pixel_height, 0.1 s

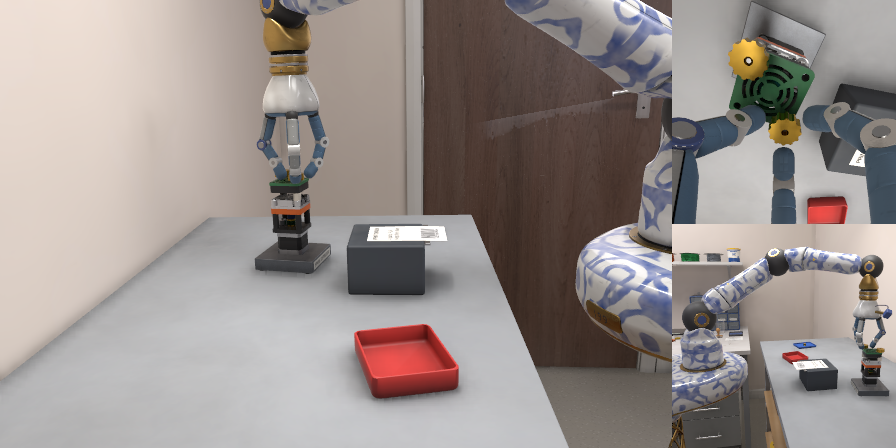R -71 160 921, 0 100 0, 90 0 -43, 33, tips 0 -24 146, 21 12 146, -21 12 146. Base. Camera 322, -1 26 97, 100 4 0

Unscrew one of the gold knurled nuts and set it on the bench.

R294171161500513500501t500500500i500500500m500500499 B500500500
